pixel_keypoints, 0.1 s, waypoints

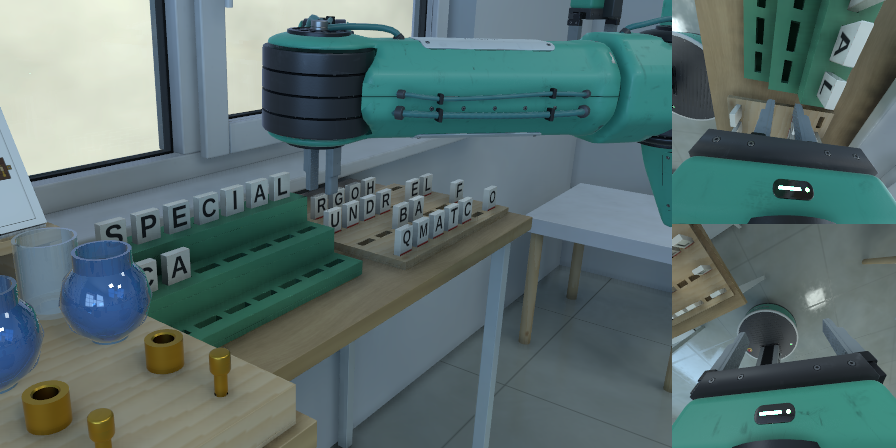R 497 -326 1315, -2 95 32, 78 -19 60, 110. L -22 -62 1033, -2 95 32, -79 -22 58, 28. Base. Camera 369, 2 -95 -32

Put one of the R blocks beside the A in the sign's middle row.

R759156500732254500768250500 L495326550483432548506440550
